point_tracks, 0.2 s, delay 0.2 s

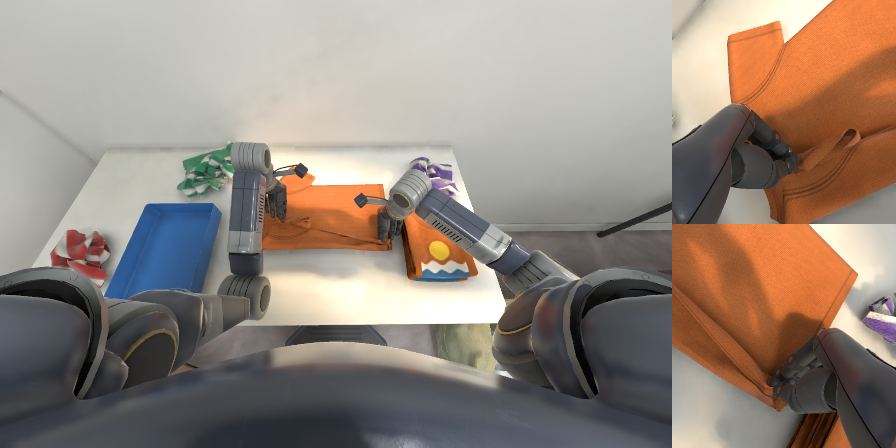R 144 40 687, 0 84 54, -1 -54 84, 0, tips 14 43 124, 22 51 126, 5 53 126, -13 47 122, -28 49 109. L -168 -30 692, 0 84 54, 1 54 -84, 0, tips 14 -43 124, 22 -48 125, 4 -52 126, -13 -47 122, -28 -49 109. Base. Head 0 62. Camera 660, 0 -47 -88
0: (386.6, 201.2, 0.622)
1: (382.4, 238.1, 0.679)
2: (381.3, 234.3, 0.695)
3: (0.014, 0.043, 0.124)
4: (0.022, 0.051, 0.126)
5: (0.005, 0.053, 0.126)
6: (-0.013, 0.047, 0.122)
7: (-0.028, 0.049, 0.109)
10: (274.9, 176.3, 0.627)
11: (280.0, 215.1, 0.683)
12: (281.3, 211.8, 0.700)
13: (0.014, -0.043, 0.124)
14: (0.022, -0.048, 0.125)
15: (0.004, -0.052, 0.126)
16: (-0.013, -0.047, 0.122)
17: (-0.028, -0.049, 0.109)
base: (0.000, 0.000, 0.000)
head: (-0.001, 1.081)

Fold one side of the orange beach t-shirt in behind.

0: (388.7, 205.2, 0.598)
1: (383.3, 240.5, 0.666)
2: (382.2, 236.0, 0.681)
3: (0.020, 0.080, 0.103)
4: (0.018, 0.029, 0.115)
5: (0.005, 0.041, 0.120)
7: (-0.027, 0.049, 0.110)
10: (268.8, 179.8, 0.568)
11: (276.0, 219.5, 0.636)
12: (277.3, 215.2, 0.651)
13: (0.020, -0.080, 0.103)
14: (0.019, -0.027, 0.115)
15: (0.005, -0.040, 0.120)
